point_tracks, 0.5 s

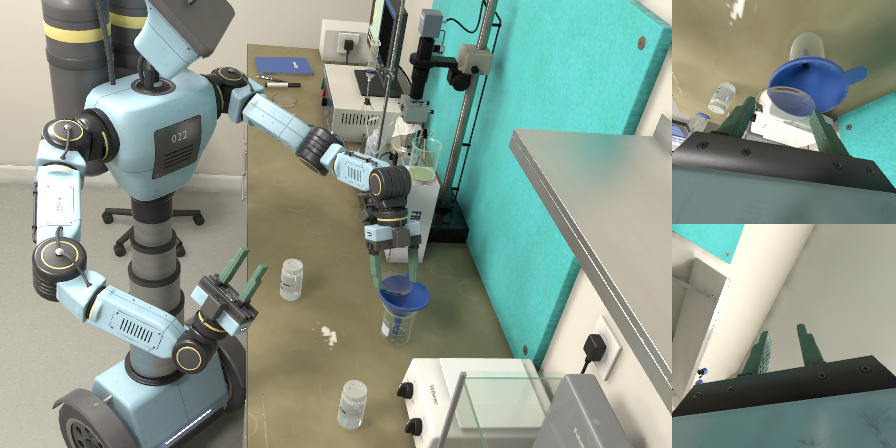R -148 67 1239, 53 -79 -31, -73 -61 32, 36. L 128 118 1514, 7 98 16, 90 -13 41, 76. Camera 1118, 12 -81 -57
0: (217.3, 313.1, 1.276)
1: (261.5, 271.7, 1.230)
2: (239.3, 251.5, 1.248)
10: (391.5, 223.2, 1.495)
11: (414.2, 274.8, 1.534)
12: (374.9, 282.2, 1.494)

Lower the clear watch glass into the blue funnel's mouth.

0: (217.3, 313.2, 1.276)
1: (261.4, 271.7, 1.230)
2: (239.3, 251.5, 1.248)
10: (402.4, 224.7, 1.506)
11: (424.2, 275.6, 1.545)
12: (387.7, 283.4, 1.506)
